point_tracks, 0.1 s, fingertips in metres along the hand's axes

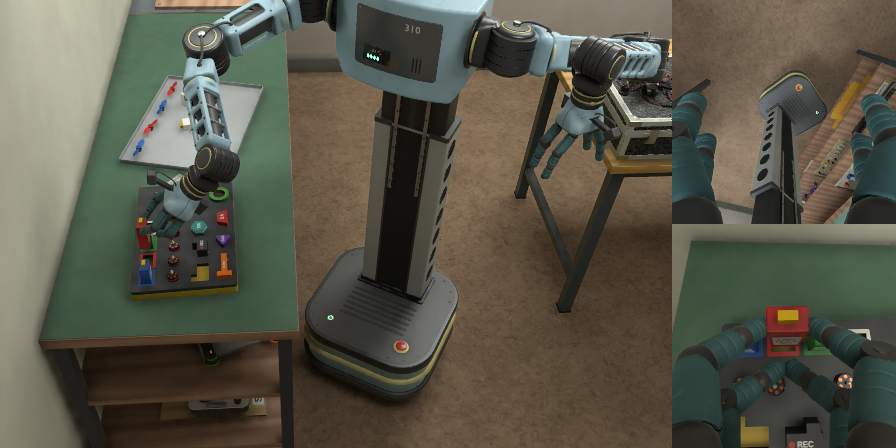R -385 7 1513, -69 57 45, -11 -69 71, 26, tips 18 -18 131, 19 24 132, -19 7 128, -19 -5 128. L 453 -129 1408, -3 72 70, -90 29 -34, 112, tips 19 66 131, 19 -66 131, -19 -66 131, -19 66 131. Base. Camera 2046, 3 -72 -70
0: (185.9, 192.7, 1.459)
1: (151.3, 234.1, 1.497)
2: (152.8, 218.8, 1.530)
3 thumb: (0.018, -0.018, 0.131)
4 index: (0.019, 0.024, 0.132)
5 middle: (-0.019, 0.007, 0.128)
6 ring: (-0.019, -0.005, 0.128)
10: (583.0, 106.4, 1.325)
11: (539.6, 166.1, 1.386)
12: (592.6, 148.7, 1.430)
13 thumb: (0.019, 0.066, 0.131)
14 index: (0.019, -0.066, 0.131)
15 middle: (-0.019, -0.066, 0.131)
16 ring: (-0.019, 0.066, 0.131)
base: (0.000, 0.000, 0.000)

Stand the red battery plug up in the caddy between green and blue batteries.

0: (187.5, 205.4, 1.485)
1: (153.1, 243.6, 1.526)
2: (153.7, 233.3, 1.548)
3 thumb: (0.018, -0.005, 0.127)
4 index: (0.019, 0.002, 0.125)
5 middle: (-0.019, -0.001, 0.124)
6 ring: (-0.019, 0.002, 0.124)
10: (582.9, 106.3, 1.325)
11: (539.5, 166.1, 1.386)
12: (592.5, 148.6, 1.430)
